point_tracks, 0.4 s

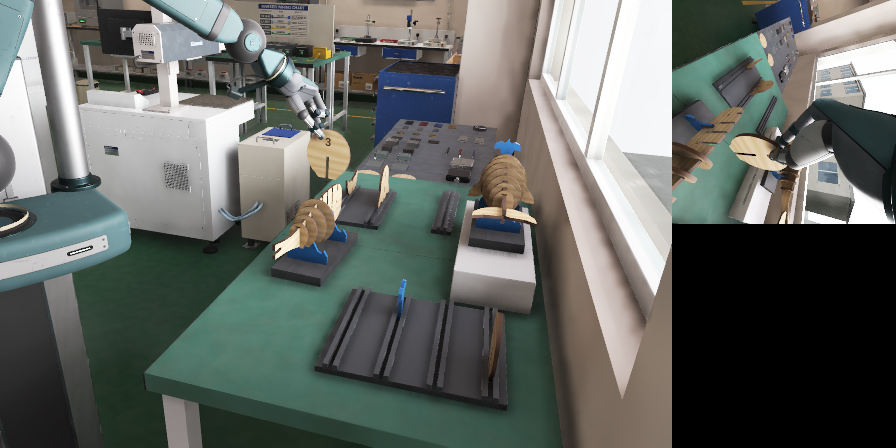R -29 -191 1086, 48 86 16, 42 -39 82, 0, tips 15 35 125, 17 51 125, 7 45 64. Base. Camera 541, 3 -92 -40
0: (292.2, 77.3, 1.066)
1: (318.8, 131.4, 1.078)
2: (323.0, 129.1, 1.094)
3: (0.015, 0.035, 0.125)
4: (0.017, 0.051, 0.125)
5: (0.007, 0.045, 0.064)
base: (0.000, 0.000, 0.000)

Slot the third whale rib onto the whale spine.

0: (284.5, 95.7, 1.084)
1: (312.3, 148.0, 1.098)
2: (316.5, 145.1, 1.114)
3: (0.017, 0.044, 0.123)
4: (0.017, 0.049, 0.124)
5: (0.007, 0.044, 0.065)
base: (0.000, 0.000, 0.001)
